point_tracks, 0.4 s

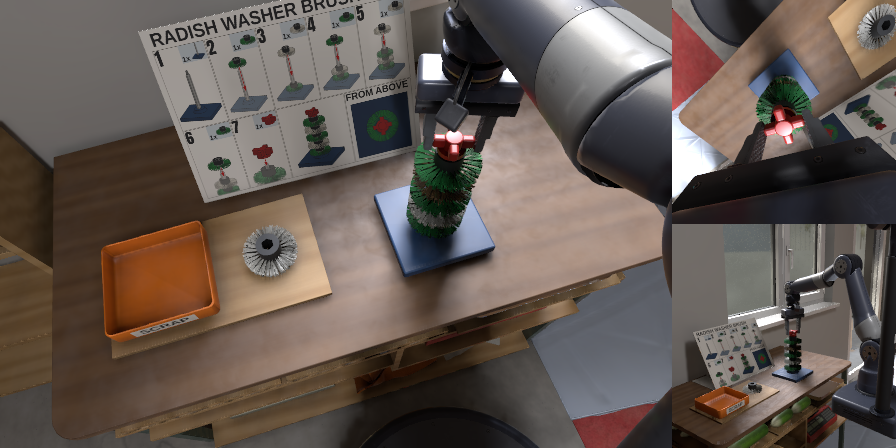R 152 -108 589, 7 46 88, -99 -7 11, 53. Base. Camera 718, -6 -46 -88
0: (471.0, 67.9, 0.483)
1: (481.6, 140.2, 0.585)
2: (424.0, 137.6, 0.593)
base: (0.000, 0.000, 0.000)

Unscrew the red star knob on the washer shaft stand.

0: (470.8, 67.9, 0.482)
1: (487.6, 140.5, 0.584)
2: (418.1, 137.6, 0.593)
